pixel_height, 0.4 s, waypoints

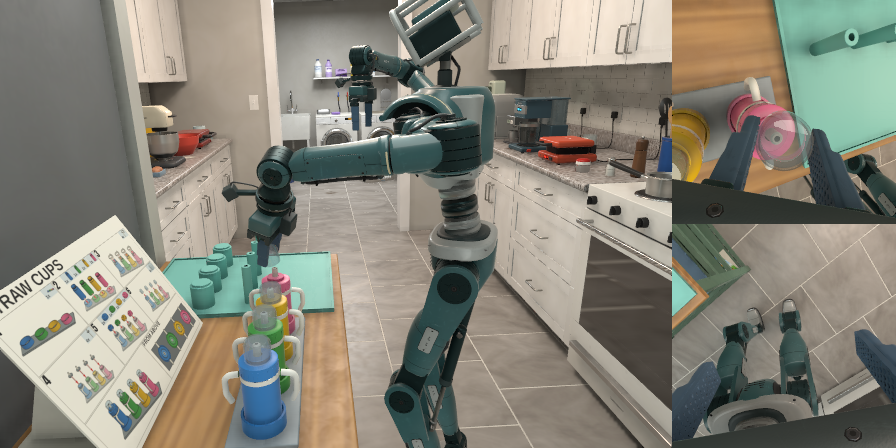R 80 150 1526, 0 100 0, 39 0 92, 110. L -149 337 885, -20 91 37, 37 -28 89, 40. Base. Camera 522, -1 30 95, 100 3 0

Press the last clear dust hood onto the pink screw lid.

R361124371 L271261166500501499485 B500500500
